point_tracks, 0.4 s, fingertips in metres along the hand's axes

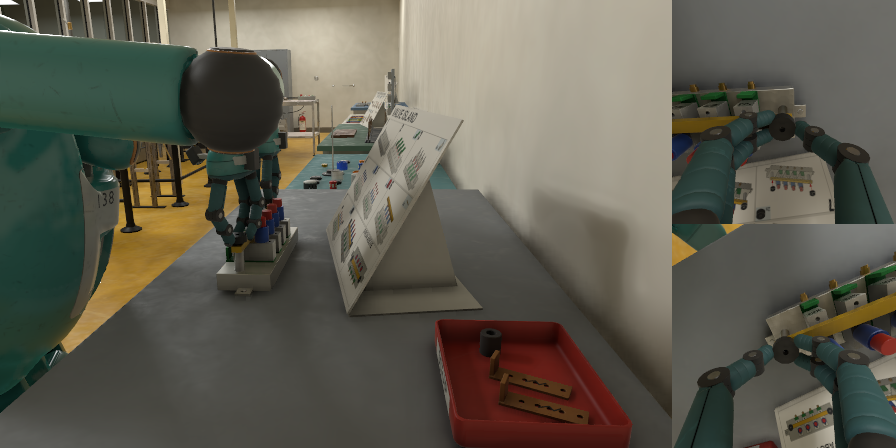R -155 13 809, 2 96 28, 43 -25 87, 20, tips 0 -19 145, 12 19 146, -12 18 146. L -133 -49 1037, 2 96 26, 19 -26 95, 20, tips 0 19 145, 12 -18 146, -12 -19 147. Base. Camera 317, -2 -96 -27
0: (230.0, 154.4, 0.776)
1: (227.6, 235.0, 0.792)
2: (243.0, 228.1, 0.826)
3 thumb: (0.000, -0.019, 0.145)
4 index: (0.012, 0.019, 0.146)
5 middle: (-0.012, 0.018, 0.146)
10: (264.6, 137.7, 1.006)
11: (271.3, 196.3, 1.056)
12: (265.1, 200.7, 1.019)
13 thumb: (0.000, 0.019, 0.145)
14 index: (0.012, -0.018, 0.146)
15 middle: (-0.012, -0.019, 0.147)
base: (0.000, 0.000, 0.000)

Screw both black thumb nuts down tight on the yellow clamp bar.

0: (229.1, 154.3, 0.777)
1: (226.6, 231.9, 0.808)
2: (243.2, 230.5, 0.813)
3 thumb: (0.000, -0.004, 0.139)
4 index: (0.012, 0.008, 0.142)
5 middle: (-0.012, 0.006, 0.142)
10: (265.5, 137.7, 1.004)
11: (274.8, 197.8, 1.041)
12: (263.0, 199.3, 1.030)
13 thumb: (0.000, 0.003, 0.139)
14 index: (0.012, -0.007, 0.143)
15 middle: (-0.012, -0.006, 0.143)
